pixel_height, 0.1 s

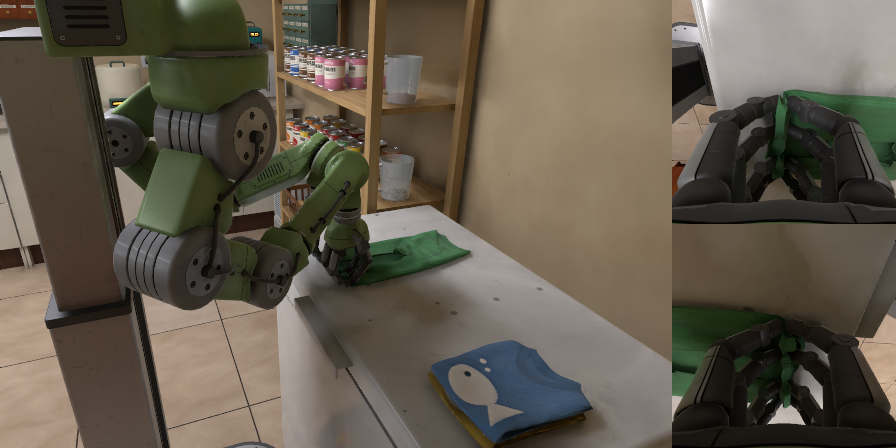R 29 546 914, 2 100 9, -90 6 -44, 1, tips 18 -8 143, 18 9 144, -18 11 144, -18 -9 144. L -12 545 1004, 7 100 -3, 89 -5 45, 2, tips 18 9 143, 18 -9 143, -18 -10 144, -18 10 144. Base. Camera 560, 0 42 91, 100 -1 0

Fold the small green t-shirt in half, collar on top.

R347277010500500500499t500507498i500485494m500484494r500515494 L329257012500500500498t500490496i500517493m500519491r500481492 B500500500
